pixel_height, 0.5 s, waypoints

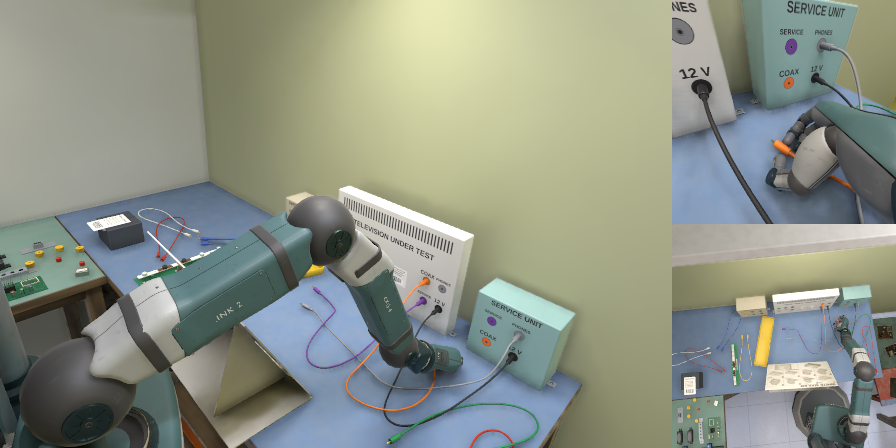R 275 722 777, 5 79 61, 100 0 -8, 8, tips 18 30 106, 18 62 108, 7 44 74. Base. Camera 720, 2 43 90, 100 -5 0

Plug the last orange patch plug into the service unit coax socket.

R433362000500499500492t500504500i501492500m500500500 B500500500
